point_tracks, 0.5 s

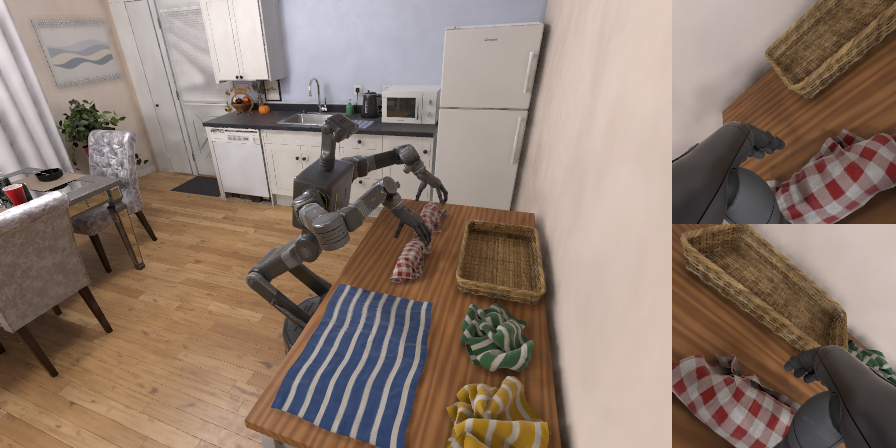R 283 53 1365, 6 88 48, 91 15 -38, 96, tips 15 -13 123, 21 105 124, 4 107 125, -13 106 122, -28 104 102. L 421 -104 1633, 7 88 48, -90 -15 40, 96, tips 15 12 123, 21 -102 125, 4 -106 125, -13 -107 122, -29 -104 102. Base. Camera 1674, -6 -88 -48
0: (412.1, 208.3, 1.308)
1: (395.7, 234.7, 1.388)
2: (426.5, 239.6, 1.343)
3: (0.015, -0.013, 0.123)
4: (0.021, 0.105, 0.124)
5: (0.004, 0.107, 0.125)
6: (-0.013, 0.106, 0.122)
7: (-0.028, 0.104, 0.102)
10: (430.9, 174.5, 1.576)
11: (416.4, 198.2, 1.656)
12: (442.6, 201.4, 1.610)
13: (0.015, 0.012, 0.123)
14: (0.021, -0.102, 0.125)
15: (0.004, -0.106, 0.125)
16: (-0.013, -0.107, 0.122)
17: (-0.029, -0.104, 0.102)
base: (0.000, 0.000, 0.000)

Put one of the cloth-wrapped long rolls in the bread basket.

0: (411.0, 209.1, 1.304)
1: (394.7, 235.2, 1.385)
2: (425.4, 240.7, 1.338)
7: (-0.028, 0.104, 0.103)
10: (430.2, 174.8, 1.573)
11: (415.6, 198.6, 1.652)
12: (442.0, 201.5, 1.609)
13: (0.015, 0.011, 0.123)
14: (0.021, -0.105, 0.124)
16: (-0.012, -0.107, 0.122)
17: (-0.028, -0.104, 0.102)
base: (0.000, 0.000, -0.001)
